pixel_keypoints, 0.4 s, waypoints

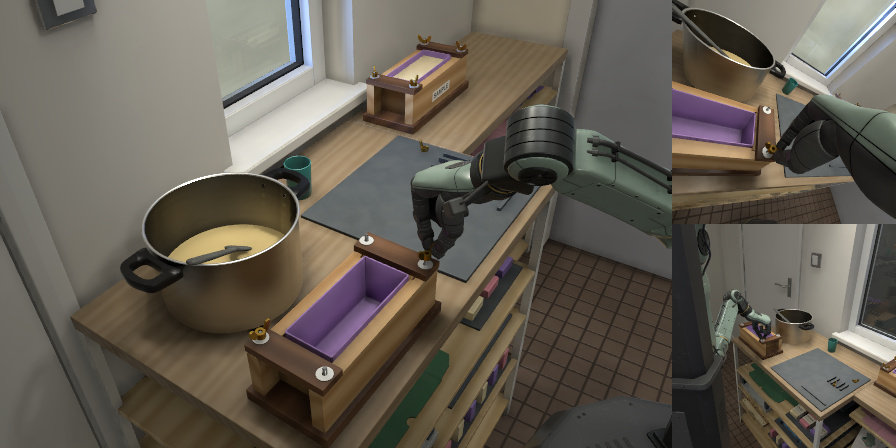R 142 28 888, -1 77 64, -49 -56 67, 0, tips 19 46 148, 22 65 150, 8 53 80, -13 51 71. Base. Camera 703, -4 -80 -60

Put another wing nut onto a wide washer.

R606431503601538502592526502t501504499i501496499m500500500r500500500 B500500500
